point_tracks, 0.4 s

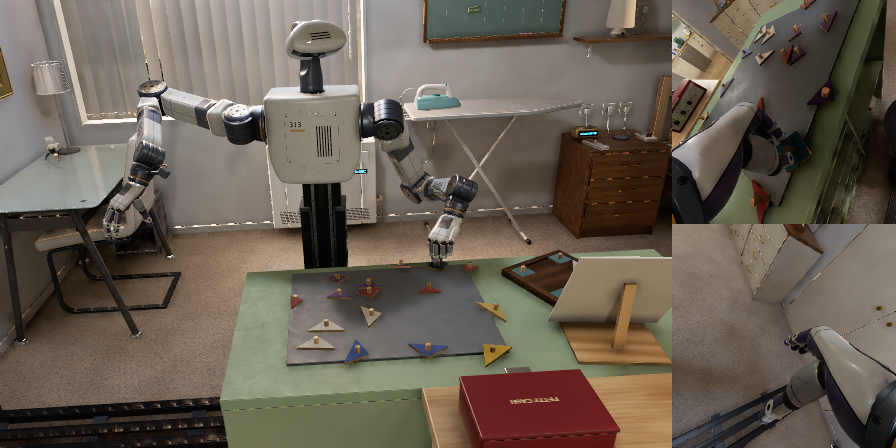R -589 19 1609, 4 91 42, -67 33 -66, 96, tips 15 -12 123, 21 106 124, 4 106 125, -13 107 122, -28 104 102. L 303 107 1656, 4 91 42, 62 -35 70, 1, tips 15 -34 125, 16 -57 126, 6 -44 73, -10 -41 65, -22 -39 58. Base. Camera 1684, -4 -91 -42
0: (122.7, 190.8, 1.560)
1: (149.0, 222.8, 1.648)
2: (112.3, 236.6, 1.571)
3: (0.015, -0.012, 0.123)
4: (0.021, 0.106, 0.124)
5: (0.004, 0.106, 0.125)
6: (-0.013, 0.107, 0.122)
7: (-0.028, 0.104, 0.102)
10: (438.2, 222.2, 1.606)
11: (438.6, 257.5, 1.664)
12: (435.1, 260.3, 1.649)
13: (0.015, -0.034, 0.125)
14: (0.016, -0.057, 0.126)
15: (0.006, -0.044, 0.073)
16: (-0.010, -0.041, 0.065)
17: (-0.022, -0.039, 0.058)
base: (0.000, 0.000, 0.000)

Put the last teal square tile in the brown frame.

0: (122.6, 190.8, 1.559)
1: (149.0, 222.9, 1.648)
2: (112.2, 236.6, 1.571)
10: (438.8, 217.4, 1.600)
11: (439.0, 253.0, 1.657)
12: (435.7, 255.7, 1.643)
13: (0.015, -0.038, 0.124)
14: (0.016, -0.053, 0.125)
15: (0.006, -0.044, 0.071)
16: (-0.010, -0.041, 0.063)
17: (-0.021, -0.039, 0.057)
